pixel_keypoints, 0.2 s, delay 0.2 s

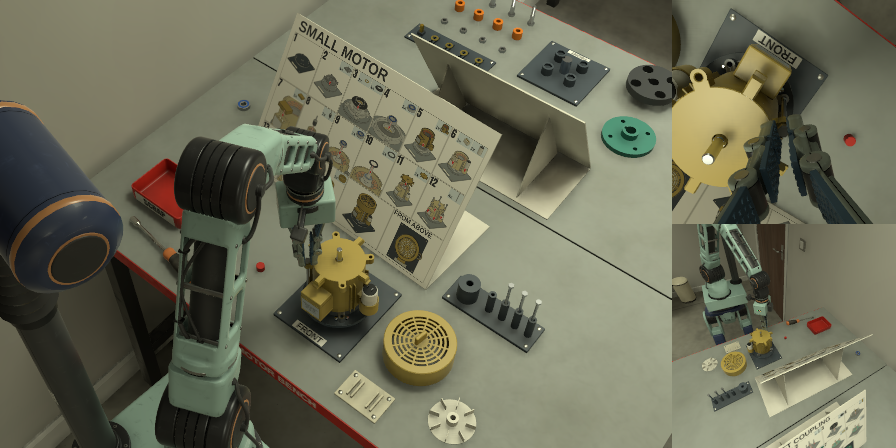R -53 56 1585, -1 62 79, -99 12 -10, 9. Base. Camera 1458, 1 -62 -78

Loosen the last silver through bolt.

R469483500475542500466547499 B500500500
